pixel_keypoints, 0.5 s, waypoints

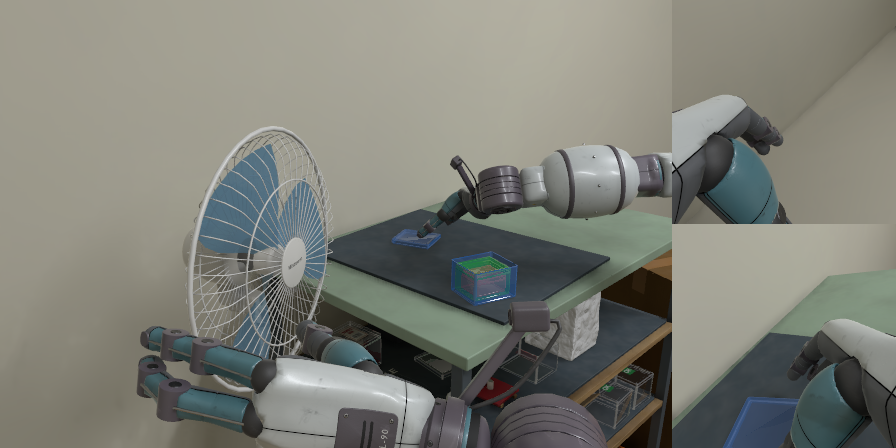R 231 -2 1459, -64 53 56, 49 -29 82, 67, tips 21 -2 153, 22 117 155, 8 54 93. L -78 98 511, -62 -21 76, 77 1 63, 119, tips 21 14 152, 30 -130 154, 6 -130 154. Base. Camera 537, -3 -95 -32

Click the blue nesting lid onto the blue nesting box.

R621471518576519520590504515t500500500i500500500m500500500 L493770500i500500500m500500500 B500500500
